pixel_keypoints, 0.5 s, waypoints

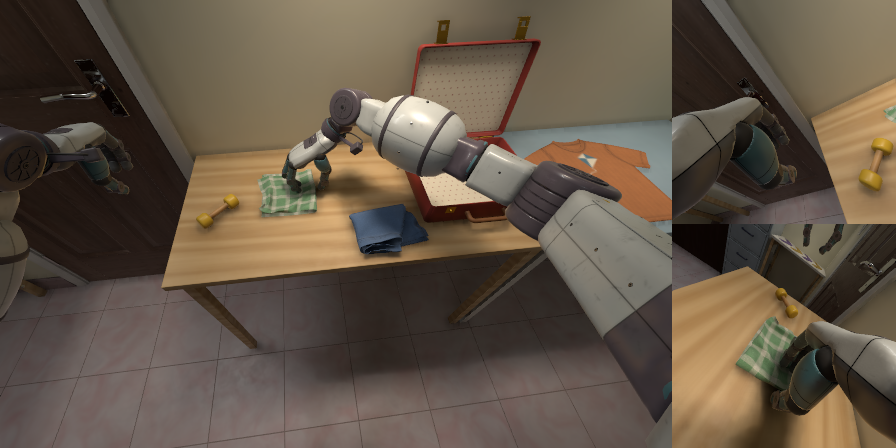R -77 -112 798, -1 59 81, -100 7 -6, 46, tips 22 25 153, 30 91 154, 6 91 154. L -460 -104 589, -6 42 91, 28 88 -39, 41, tips 22 -27 153, 29 -88 155, 6 -88 155. Base. Head -6 54. Camera 600, 0 -59 -81

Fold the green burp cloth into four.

R468393504480442503462444504t500507500i500493501m500493500 L241367501285446499286407503t500500500i500499500m500500500 B500500500
